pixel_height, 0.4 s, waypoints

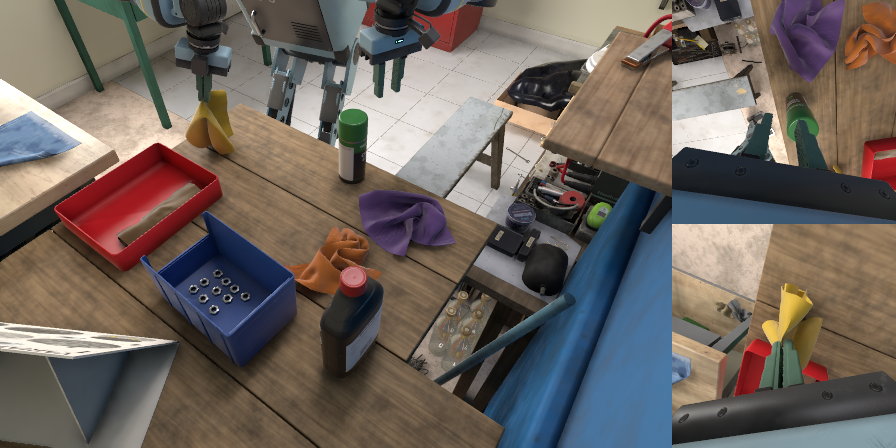R -315 591 921, -21 98 -3, 98 21 -5, 2. L 97 496 795, 0 100 0, -87 0 -49, 30. Base. Camera 750, -1 75 66, 100 1 0

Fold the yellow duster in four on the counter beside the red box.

R198092171496475506498 L386087255 B500500500
